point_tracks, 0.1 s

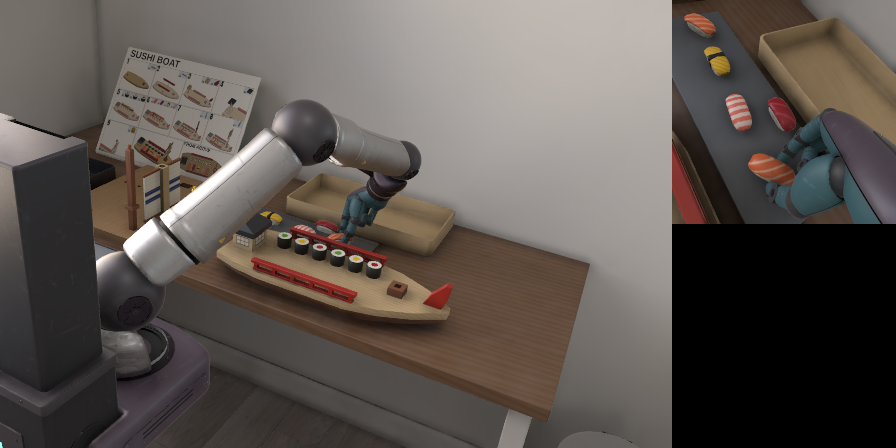R 19 25 1443, -37 91 21, -18 -29 94, 10, tips 15 29 125, 16 64 126, 6 44 71, -9 40 62, -21 39 57. Base. Camera 721, 10 -88 -46
0: (364.4, 184.0, 1.418)
1: (344.8, 236.7, 1.429)
2: (342.2, 232.5, 1.457)
3: (0.015, 0.029, 0.125)
4: (0.016, 0.064, 0.126)
5: (0.006, 0.044, 0.071)
6: (-0.009, 0.040, 0.062)
7: (-0.021, 0.039, 0.057)
base: (0.000, 0.000, 0.000)

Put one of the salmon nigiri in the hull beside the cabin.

0: (365.1, 174.1, 1.399)
1: (343.1, 226.0, 1.417)
2: (342.2, 223.4, 1.436)
3: (0.016, 0.034, 0.124)
4: (0.016, 0.059, 0.125)
5: (0.006, 0.044, 0.069)
6: (-0.010, 0.041, 0.061)
7: (-0.021, 0.040, 0.055)
